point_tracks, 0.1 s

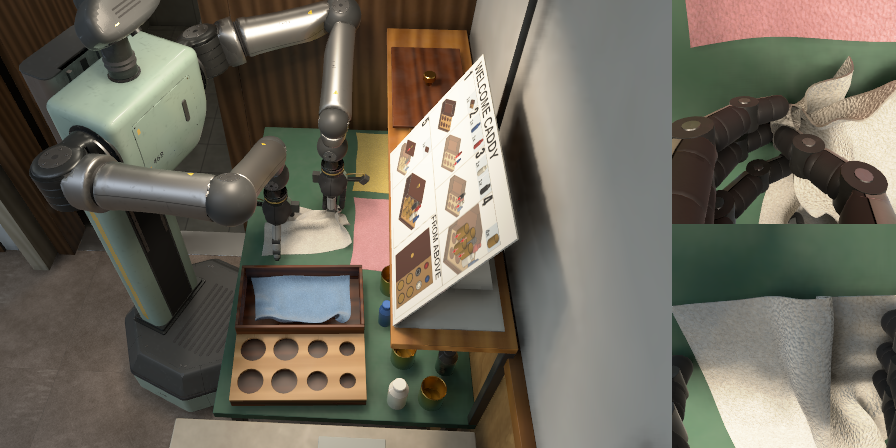R -152 23 1576, 0 61 79, 6 -79 61, 126, tips 0 -74 145, 23 72 146, 0 72 146, -23 72 146. L -8 -49 1609, 0 61 79, -12 79 -60, 0, tips 0 2 144, 23 -6 144, 0 -15 148, -23 2 143. Base. Camera 2065, 0 -62 -78
0: (276.0, 203.7, 1.480)
1: (276.1, 253.6, 1.531)
2: (282.7, 210.8, 1.620)
3: (0.000, -0.074, 0.145)
4: (0.023, 0.072, 0.146)
5: (0.000, 0.072, 0.146)
6: (-0.023, 0.072, 0.146)
10: (331.8, 176.3, 1.514)
11: (331.7, 208.1, 1.603)
12: (332.7, 202.6, 1.615)
13: (0.000, 0.002, 0.144)
14: (0.023, -0.006, 0.144)
15: (0.000, -0.015, 0.148)
16: (-0.023, 0.002, 0.143)
base: (0.000, 0.000, 0.000)

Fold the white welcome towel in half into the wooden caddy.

0: (276.0, 204.2, 1.481)
1: (276.2, 254.0, 1.533)
2: (282.7, 211.1, 1.621)
3: (0.000, -0.072, 0.146)
4: (0.023, 0.071, 0.147)
5: (0.000, 0.073, 0.147)
6: (-0.023, 0.073, 0.146)
10: (331.8, 175.9, 1.512)
11: (331.7, 207.7, 1.601)
12: (332.6, 202.2, 1.613)
13: (0.000, -0.009, 0.137)
14: (0.023, -0.006, 0.143)
15: (0.000, -0.001, 0.143)
16: (-0.023, 0.003, 0.143)
